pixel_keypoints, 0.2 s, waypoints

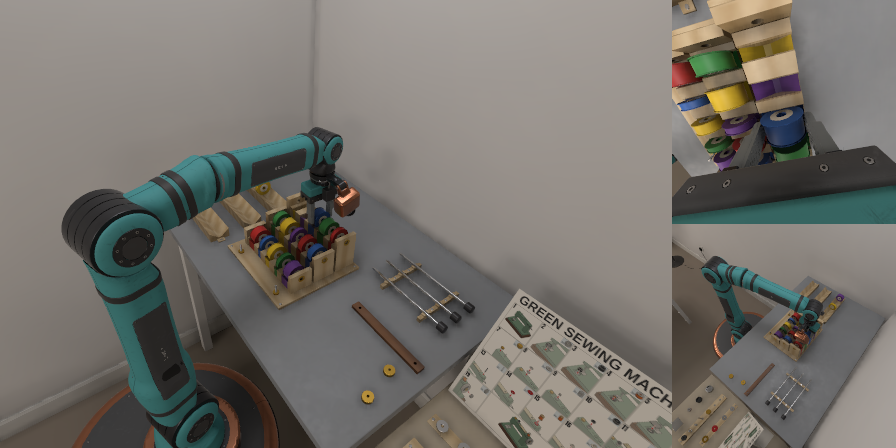R -47 -25 1166, -6 79 60, 79 -33 52, 55. Camera 811, 6 -79 -61

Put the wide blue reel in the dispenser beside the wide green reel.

R485438505474495507492484502
